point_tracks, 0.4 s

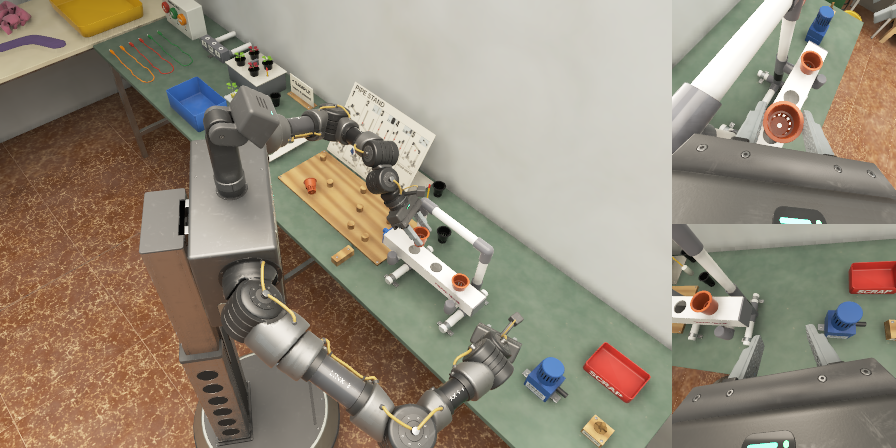R 427 289 1430, 39 0 92, 84 41 -36, 60. L 255 33 1623, 59 74 31, -52 65 -55, 48. Base. Camera 2294, 0 -65 -76
0: (493.5, 343.5, 1.320)
1: (485.1, 327.1, 1.444)
2: (514.2, 341.9, 1.416)
10: (398.8, 203.5, 1.585)
11: (416.4, 241.9, 1.604)
12: (426.6, 226.5, 1.641)
base: (0.000, 0.000, 0.000)

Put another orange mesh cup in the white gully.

0: (493.5, 343.6, 1.320)
1: (485.1, 327.1, 1.444)
2: (514.2, 342.0, 1.416)
10: (417.6, 221.9, 1.564)
11: (435.3, 260.2, 1.585)
12: (444.6, 244.6, 1.621)
